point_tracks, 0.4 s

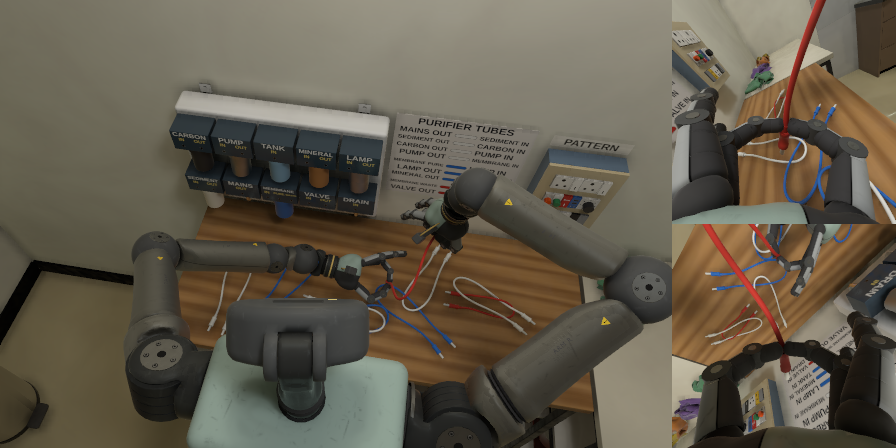R 223 26 1150, -9 34 94, -63 -75 21, 0, tips 0 -11 129, 23 77 145, 0 7 131, -23 77 146. L 142 150 1296, 96 27 2, -26 96 -4, 1, tips 0 12 129, 23 -79 145, 0 -7 130, -23 -79 145. Base. Camera 1329, 2 -56 -83
0: (449.7, 215.5, 1.037)
1: (436.9, 237.7, 1.147)
2: (430.9, 231.0, 1.152)
3: (0.000, -0.011, 0.129)
4: (0.023, 0.077, 0.145)
5: (0.000, 0.007, 0.131)
6: (-0.023, 0.077, 0.146)
10: (345.5, 269.7, 1.294)
11: (389.8, 286.1, 1.296)
12: (392.0, 278.0, 1.297)
13: (0.000, 0.012, 0.129)
14: (0.023, -0.079, 0.145)
15: (0.000, -0.007, 0.130)
16: (-0.023, -0.079, 0.145)
base: (0.000, 0.000, 0.000)

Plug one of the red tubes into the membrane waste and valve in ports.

0: (451.0, 217.3, 1.033)
1: (437.9, 239.2, 1.143)
2: (431.9, 232.5, 1.147)
3: (0.000, 0.000, 0.123)
5: (0.000, -0.010, 0.119)
10: (346.0, 270.8, 1.289)
11: (390.5, 287.1, 1.292)
12: (392.6, 279.4, 1.293)
13: (0.000, 0.002, 0.122)
15: (0.000, 0.010, 0.120)
16: (-0.023, -0.080, 0.145)
base: (-0.003, -0.001, 0.000)
